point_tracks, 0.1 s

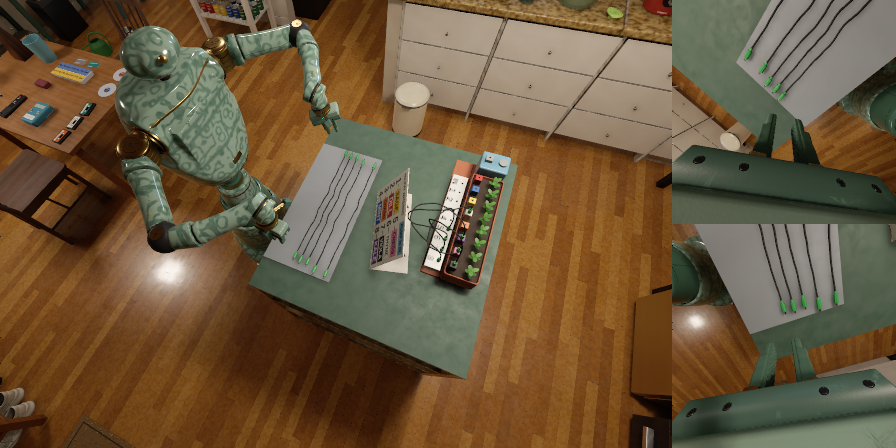R -201 50 1097, 10 47 88, 87 38 -30, 23. L -15 -385 1276, 29 34 89, -95 20 23, 23. Base. Camera 2093, -9 -42 -90
0: (267.8, 220.9, 0.992)
1: (272.8, 234.9, 1.104)
2: (282.7, 239.6, 1.091)
10: (321.6, 109.0, 1.168)
11: (326.4, 130.0, 1.281)
12: (336.3, 127.2, 1.271)
base: (0.000, 0.000, 0.000)

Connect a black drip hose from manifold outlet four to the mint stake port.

0: (276.1, 218.3, 1.035)
1: (276.3, 237.2, 1.135)
2: (286.2, 241.5, 1.123)
10: (325.0, 118.8, 1.195)
11: (329.3, 133.5, 1.314)
12: (339.0, 132.1, 1.302)
